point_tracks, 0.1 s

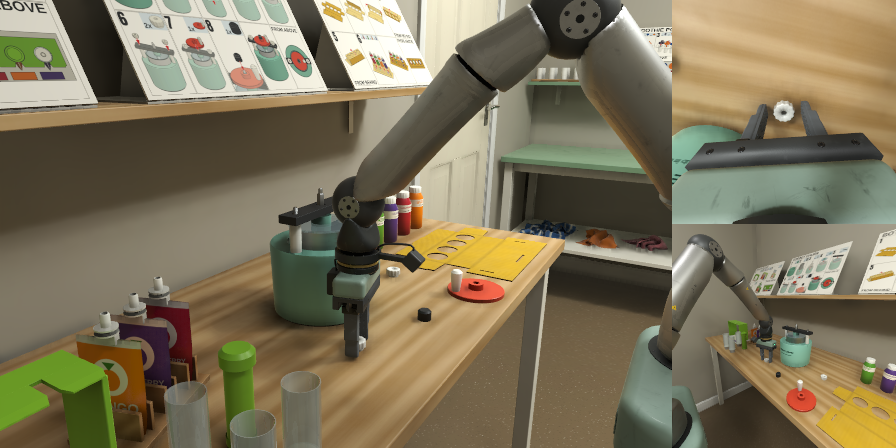R 33 183 862, 0 96 27, -29 26 -92, 48. Camera 424, 0 -96 -27
0: (356.7, 267.4, 0.830)
1: (361.3, 329.9, 0.893)
2: (350.2, 349.3, 0.831)

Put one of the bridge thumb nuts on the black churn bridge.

0: (356.7, 267.5, 0.830)
1: (358.2, 335.4, 0.875)
2: (353.6, 343.3, 0.850)
